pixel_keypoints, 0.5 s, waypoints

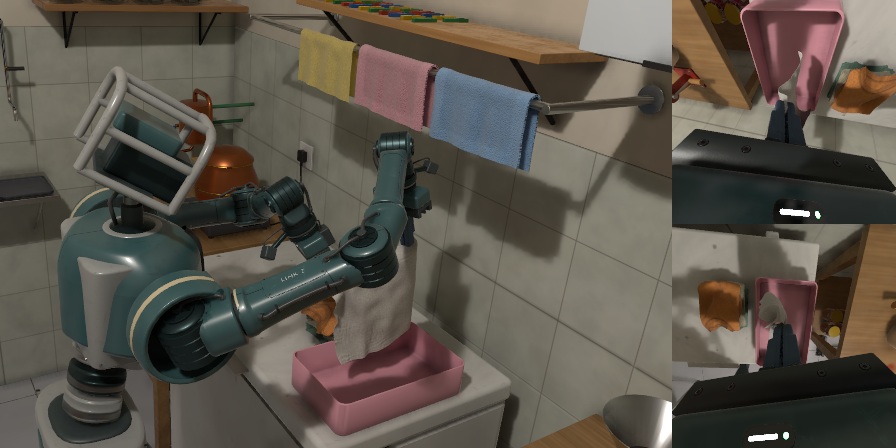R 148 32 1444, 16 86 48, 76 21 -62, 1. L -9 117 1401, 43 82 38, -30 -27 91, 2. Base. Camera 927, 8 -92 -39

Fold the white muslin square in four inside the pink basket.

R575458508572531508582539504 L480504486496581484499585488 B500500500
